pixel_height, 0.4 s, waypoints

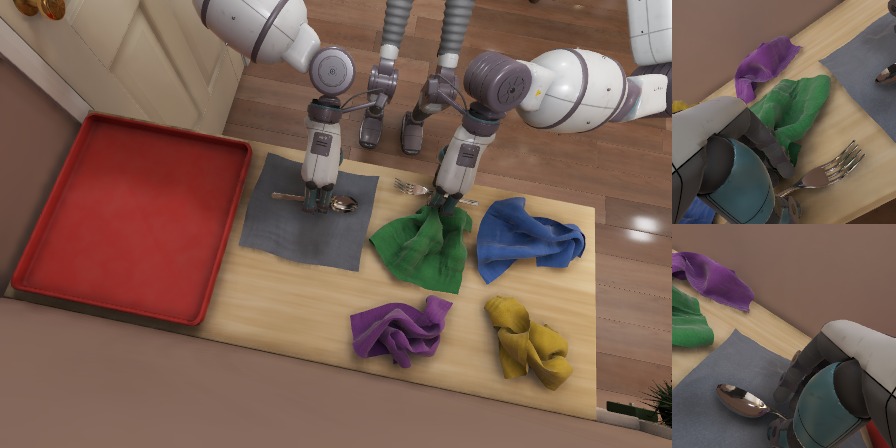R -7 737 281, -6 96 -26, -22 -26 -94, 19, tips 22 38 153, 30 78 154, 6 78 154. L 243 741 302, 0 100 0, 19 0 98, 23, tips 21 -36 153, 30 -79 155, 6 -79 155. Base. Camera 765, 3 96 29, 100 -3 0

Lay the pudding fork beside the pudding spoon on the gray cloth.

R321196033500500500502t500499500i500502500m500501500 L436190023500500500501t500500499i500499500m500500499
